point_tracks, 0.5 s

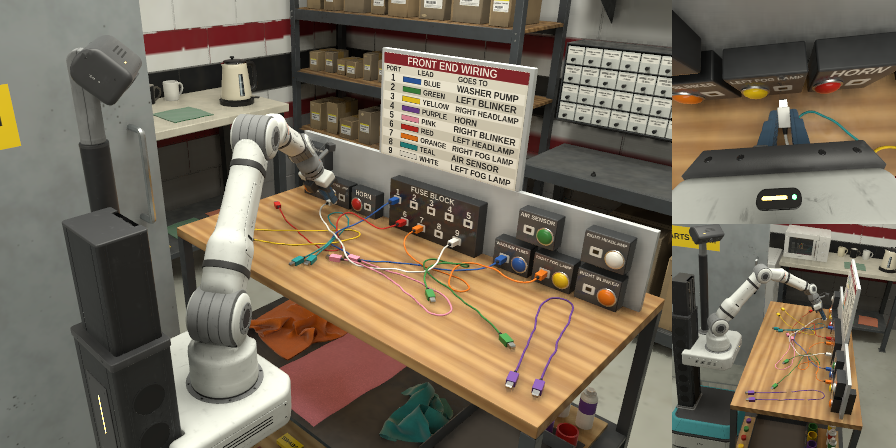R -17 -80 1887, 38 60 70, 71 30 -64, 17. Base. Camera 748, 0 -91 -41
0: (313.6, 171.4, 1.803)
1: (325.3, 195.4, 1.899)
2: (333.7, 198.6, 1.876)
base: (0.000, 0.000, 0.000)

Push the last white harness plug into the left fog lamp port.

0: (317.1, 169.8, 1.810)
1: (330.5, 194.4, 1.901)
2: (335.0, 196.1, 1.888)
